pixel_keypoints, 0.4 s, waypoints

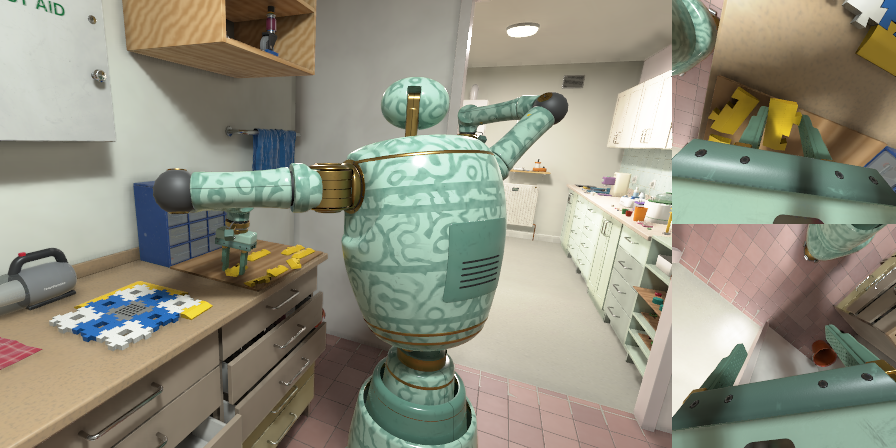R 476 -183 1332, -4 97 24, -86 9 -50, 110. L -308 134 1065, -15 95 26, -96 -20 17, 44. Base. Camera 445, 4 -97 -24

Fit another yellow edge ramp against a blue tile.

R628378499635426499612427499 L367525346356584354373592349
